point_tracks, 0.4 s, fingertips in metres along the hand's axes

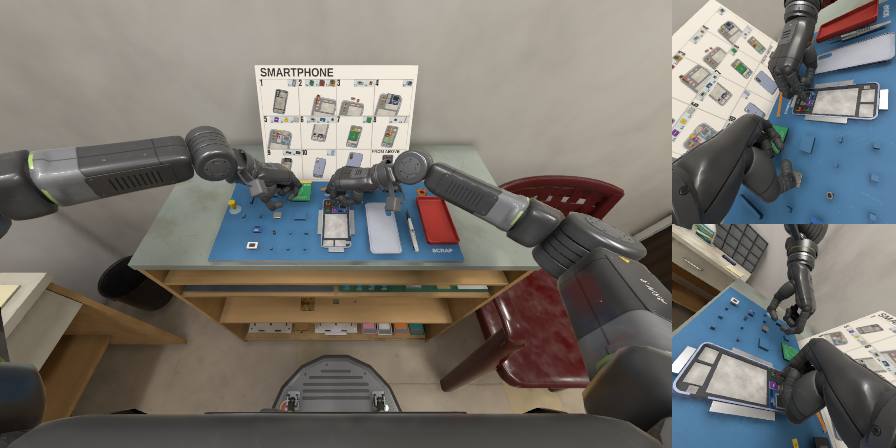R -1 -52 623, -33 50 80, -91 -40 -12, 0, tips 21 45 80, 17 48 124, 6 44 75, -10 40 66, -23 39 60. L -130 -52 599, 0 61 79, -71 56 -43, 7, tips 18 -31 107, 18 -63 108, 7 -43 74, -10 -40 66, -21 -39 60. Base. Head 0 50. Camera 496, 0 -61 -79
0: (352.2, 173.0, 0.527)
1: (338.1, 204.9, 0.625)
2: (331.2, 201.8, 0.622)
3 thumb: (0.021, 0.045, 0.080)
4 index: (0.017, 0.048, 0.124)
5 middle: (0.006, 0.044, 0.075)
6 ring: (-0.010, 0.040, 0.066)
7 little: (-0.023, 0.039, 0.060)
10: (274.4, 164.6, 0.503)
11: (279.8, 205.4, 0.593)
12: (288.3, 199.8, 0.604)
13 thumb: (0.018, -0.031, 0.107)
14 index: (0.018, -0.063, 0.108)
15 middle: (0.007, -0.043, 0.074)
16 ring: (-0.010, -0.040, 0.066)
17 little: (-0.021, -0.039, 0.060)
base: (0.000, 0.000, 0.000)
head: (-0.002, 0.874)

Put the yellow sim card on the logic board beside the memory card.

0: (352.3, 171.0, 0.522)
1: (338.1, 203.5, 0.619)
2: (331.2, 200.4, 0.617)
4 index: (0.017, 0.049, 0.125)
5 middle: (0.006, 0.043, 0.075)
7 little: (-0.022, 0.038, 0.060)
10: (274.4, 164.7, 0.503)
11: (279.7, 205.5, 0.592)
12: (288.3, 199.9, 0.604)
15 middle: (0.007, -0.044, 0.074)
head: (-0.004, 0.872)
